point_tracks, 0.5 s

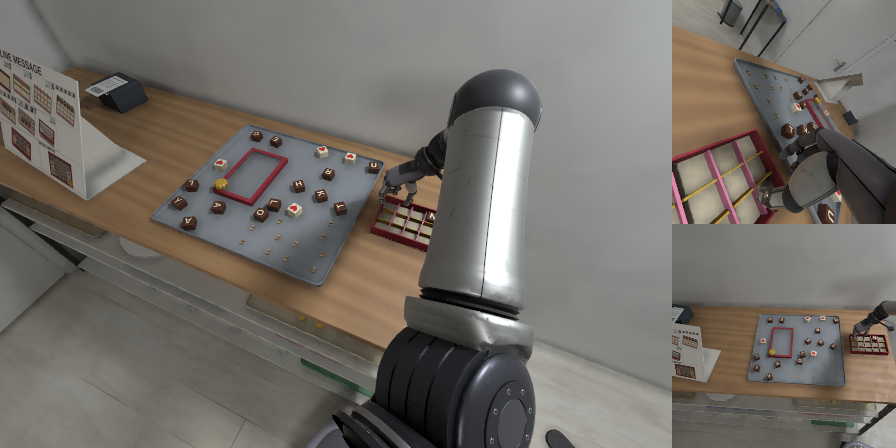R 141 -54 759, -1 62 78, -99 -9 5, 27, tips 12 11 105, 13 66 106, 5 37 62, -8 33 56. Base. Head -46 52. Camera 1427, 0 -62 -78
0: (402.8, 161.7, 0.665)
1: (403.6, 201.2, 0.758)
2: (383.8, 199.5, 0.760)
3: (0.012, 0.011, 0.105)
4: (0.013, 0.066, 0.106)
5: (0.005, 0.037, 0.062)
6: (-0.008, 0.033, 0.056)
base: (0.000, 0.000, 0.000)
head: (-0.801, 0.900)

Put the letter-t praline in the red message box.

0: (349.4, 158.3, 0.679)
1: (355.2, 195.2, 0.777)
2: (336.6, 198.7, 0.768)
3: (0.012, 0.012, 0.105)
4: (0.013, 0.067, 0.106)
6: (-0.008, 0.033, 0.055)
